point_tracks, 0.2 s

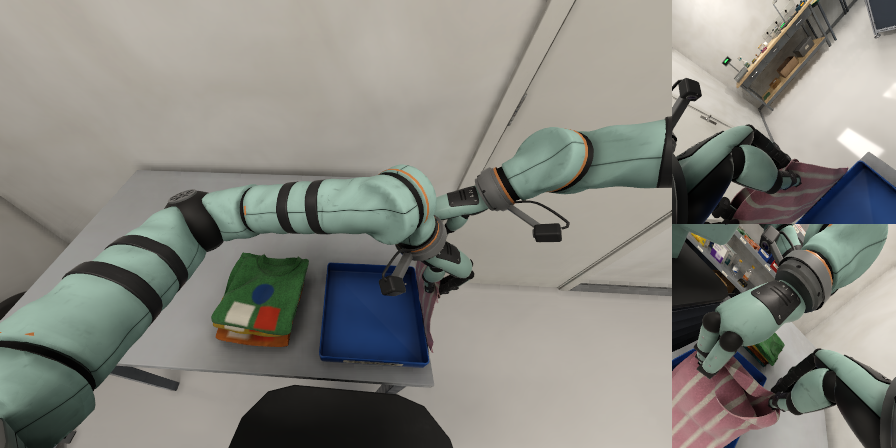R 165 25 448, -9 63 77, -98 -18 3, 0, tips 13 33 105, 17 44 106, 3 40 106. L 164 104 409, 1 64 77, -100 -4 5, 0, tips 13 -30 106, 17 -44 106, 4 -41 106. Base. Camera 595, -1 -64 -77
0: (459.7, 186.9, 0.355)
1: (433.2, 237.8, 0.448)
2: (422.0, 235.8, 0.448)
3: (0.013, 0.033, 0.105)
4: (0.017, 0.044, 0.106)
5: (0.003, 0.040, 0.106)
10: (463.6, 244.4, 0.317)
11: (429.3, 286.5, 0.409)
12: (441.8, 287.1, 0.408)
13: (0.013, -0.030, 0.106)
14: (0.017, -0.044, 0.106)
15: (0.004, -0.041, 0.106)
base: (0.000, 0.000, 0.000)

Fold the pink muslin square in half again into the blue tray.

0: (441.8, 193.1, 0.364)
1: (419.1, 241.6, 0.457)
2: (408.2, 239.5, 0.457)
3: (0.014, 0.044, 0.101)
4: (0.017, 0.036, 0.103)
5: (0.004, 0.035, 0.104)
10: (445.0, 248.3, 0.326)
11: (415.2, 288.7, 0.418)
12: (427.4, 289.4, 0.417)
13: (0.015, -0.049, 0.099)
14: (0.016, -0.034, 0.102)
15: (0.004, -0.035, 0.102)
